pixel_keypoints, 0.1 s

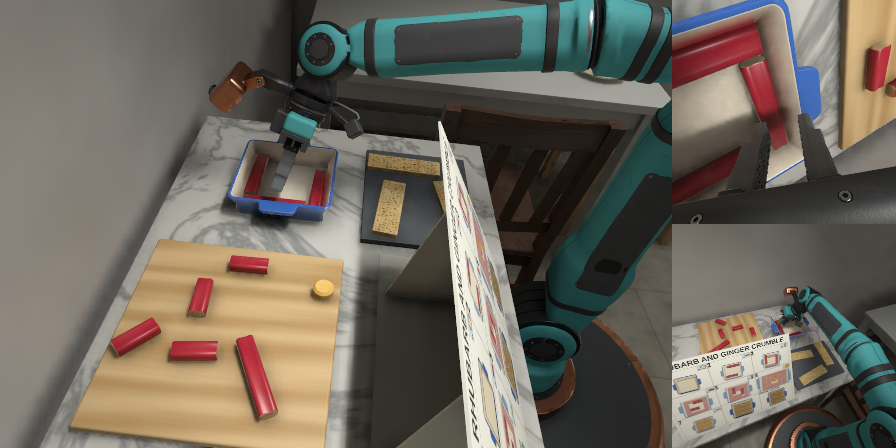R -96 -73 847, -38 87 31, -2 33 -94, 27. Base. Camera 606, 7 -72 -69

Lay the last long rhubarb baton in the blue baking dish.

R461327451439426460440441447 B500500500
